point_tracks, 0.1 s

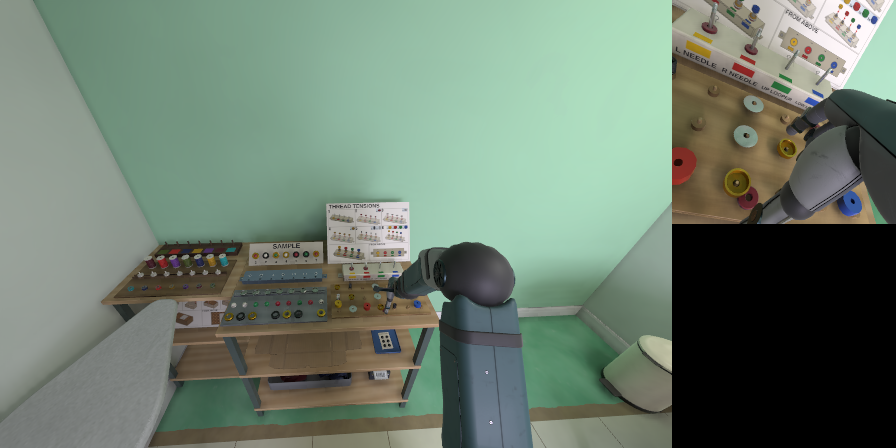R 204 293 879, -15 82 56, 28 -50 82, 68, tips 15 -10 124, 15 103 125, 6 44 74. Camera 764, 0 -85 -52
0: (396.3, 276.8, 0.812)
1: (385.9, 306.8, 0.843)
2: (388.0, 289.3, 0.915)
3: (0.015, -0.010, 0.124)
4: (0.015, 0.103, 0.125)
5: (0.006, 0.044, 0.074)

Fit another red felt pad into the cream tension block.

0: (394.9, 278.4, 0.804)
1: (386.2, 307.0, 0.842)
2: (386.9, 293.2, 0.898)
3: (0.015, 0.006, 0.122)
4: (0.015, 0.089, 0.123)
5: (0.007, 0.044, 0.074)
